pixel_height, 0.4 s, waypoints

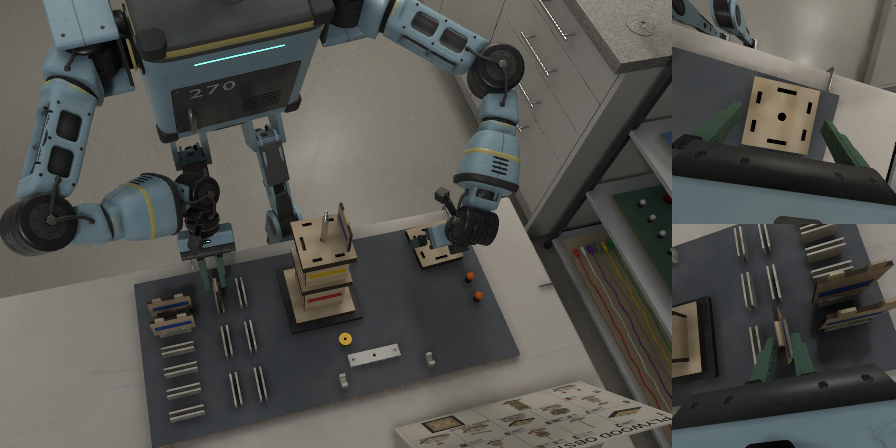R -180 1177 586, 15 82 -55, -97 1 -25, 22. L 315 1185 721, -13 91 41, 95 -1 31, 110. Base. Camera 1250, 6 84 53, 100 -7 0

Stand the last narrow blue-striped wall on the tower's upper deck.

R214281074500500500478 L438236065 B500500500
